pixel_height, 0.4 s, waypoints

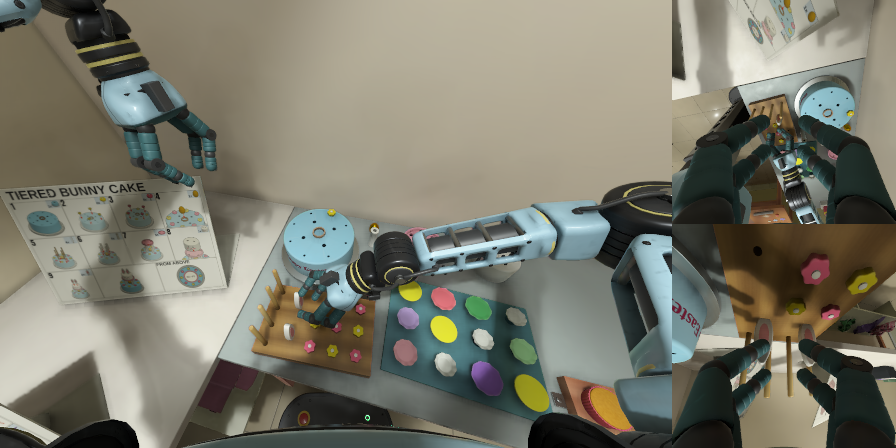R -55 472 186, -69 72 -6, 8 -1 -100, 29, tips 19 -22 131, 19 23 131, -19 22 131, -19 -22 131. L -237 217 309, 16 98 -8, 45 0 90, 29, tips 19 23 131, 19 -22 131, -19 -22 131, -19 23 131. Base. Camera 579, 0 75 66, 100 0 0

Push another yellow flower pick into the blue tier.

R309316078501496503501t500500500i500500500m500500500r500500500 L190169362500500500501t500500500i500499501m500499501r500500501 B501501500
